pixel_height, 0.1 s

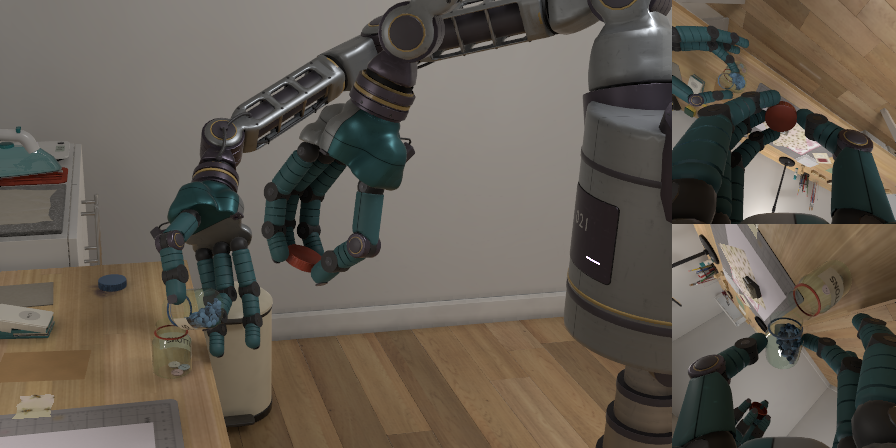R -216 661 1426, -5 54 -84, 49 74 45, 57, tips 0 -44 231, 37 124 232, 0 41 234, -37 124 232. L -26 512 1282, -38 93 2, 66 28 -70, 48, tips 0 34 232, 37 -18 230, 0 -42 235, -37 -19 231. Camera 796, 1 34 94, 100 -2 0

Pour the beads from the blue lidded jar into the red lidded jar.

R191302134498503497485t500527492i500500500m500458485r500500500 L308253283500500500485t500480493i500500500m500533489r500501499
